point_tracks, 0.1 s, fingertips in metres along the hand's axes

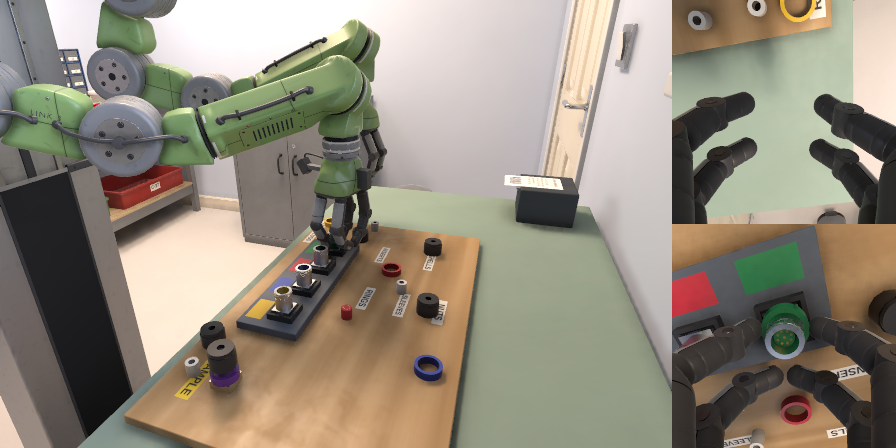R 12 28 732, 2 91 41, 58 -34 74, 30, tips 18 -22 147, 18 25 147, -18 9 143, -18 -8 142. L 44 -114 916, 2 92 40, -85 -19 49, 40, tips 18 28 147, 18 -28 147, -18 -28 146, -18 28 147. Base. Camera 374, -2 -91 -40
0: (340.6, 172.8, 0.683)
1: (333.4, 244.9, 0.713)
2: (349.9, 234.1, 0.751)
3 thumb: (0.018, -0.022, 0.147)
4 index: (0.018, 0.025, 0.147)
5 middle: (-0.018, 0.009, 0.143)
6 ring: (-0.018, -0.008, 0.142)
10: (355.2, 114.1, 0.868)
11: (343.6, 168.7, 0.931)
12: (367.6, 172.3, 0.902)
13 thumb: (0.018, 0.028, 0.147)
14 index: (0.018, -0.028, 0.147)
15 middle: (-0.018, -0.028, 0.146)
16 ring: (-0.018, 0.028, 0.147)
base: (0.000, 0.000, 0.000)

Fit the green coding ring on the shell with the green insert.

0: (340.8, 173.0, 0.683)
1: (332.8, 245.6, 0.711)
2: (350.9, 233.8, 0.752)
3 thumb: (0.018, -0.026, 0.147)
4 index: (0.018, 0.028, 0.147)
5 middle: (-0.018, 0.015, 0.144)
6 ring: (-0.018, -0.014, 0.143)
10: (355.2, 114.1, 0.868)
11: (343.5, 168.6, 0.931)
12: (367.6, 172.3, 0.902)
13 thumb: (0.018, 0.028, 0.146)
14 index: (0.018, -0.029, 0.147)
15 middle: (-0.018, -0.028, 0.147)
16 ring: (-0.018, 0.027, 0.146)
